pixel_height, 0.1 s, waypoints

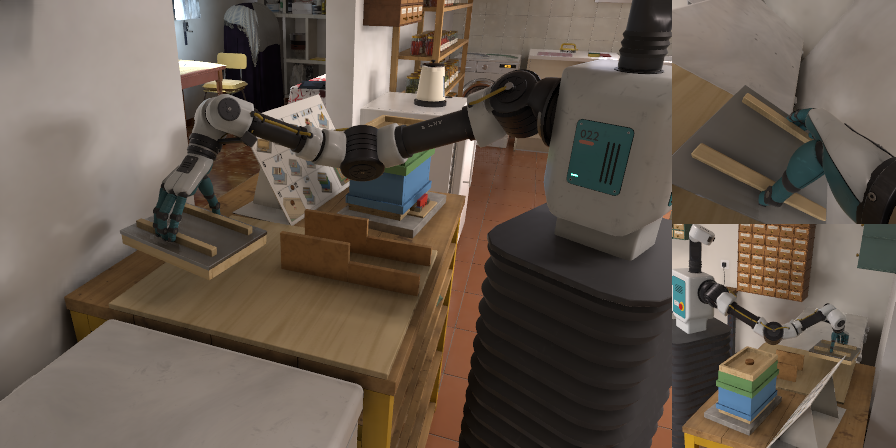R -280 435 933, 0 100 0, -49 0 -87, 96, tips 17 -18 120, 21 113 120, 4 112 122, -12 112 119, -27 100 105. Base. Camera 572, 1 42 91, 100 -1 0

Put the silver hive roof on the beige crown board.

R185200190501518500500t497520504i499483506m501490502r500495502l499503498 B500500500
